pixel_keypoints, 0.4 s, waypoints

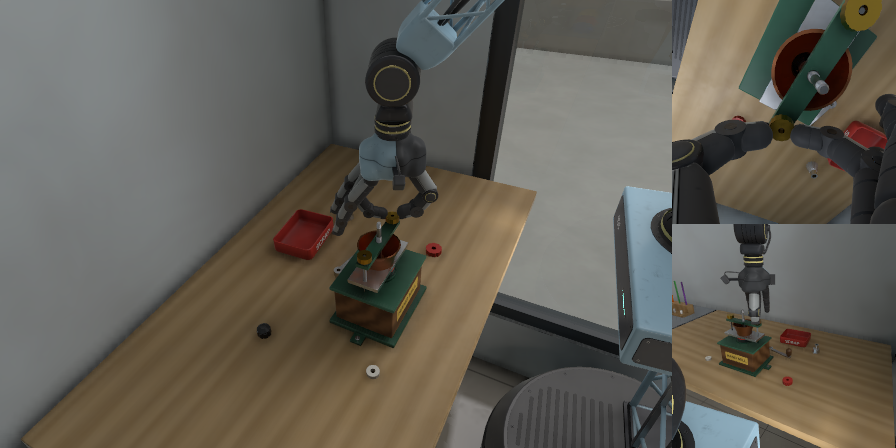R 103 -16 916, 6 77 64, -100 3 6, 16, tips 0 -23 158, 30 99 175, 0 17 160, -30 104 172. Camera 767, -6 -77 -63

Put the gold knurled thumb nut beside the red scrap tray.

R556404497559482502549488492t500506497i500496502m500489495r500494503
